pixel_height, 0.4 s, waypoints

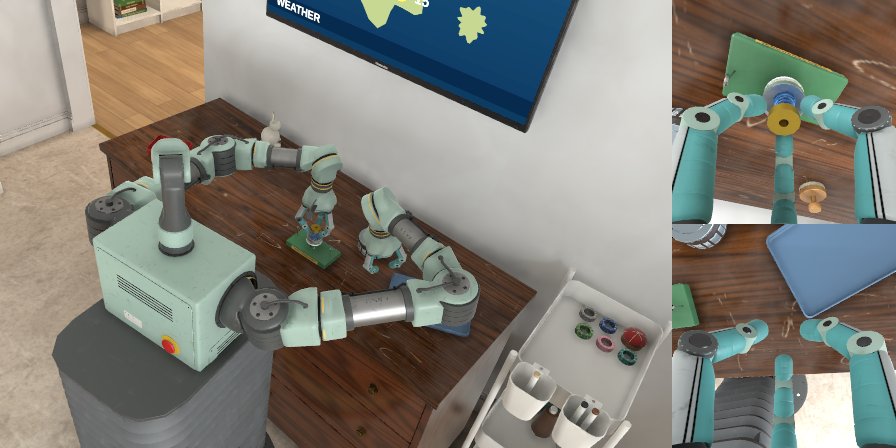R 250 1047 1096, 19 95 25, 27 19 -94, 34, tips 0 -25 146, 22 13 147, -22 12 147. L 80 1122 1293, 0 100 0, -98 0 -22, 36, tips 0 26 146, 23 -13 147, -23 -13 147. Base. Camera 1216, 8 65 76, 99 -12 0

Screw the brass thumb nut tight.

R381261170500500500501t500500500i501501500m501500500 L315227094500505500487t500494500i492504500m506503499 B500500500
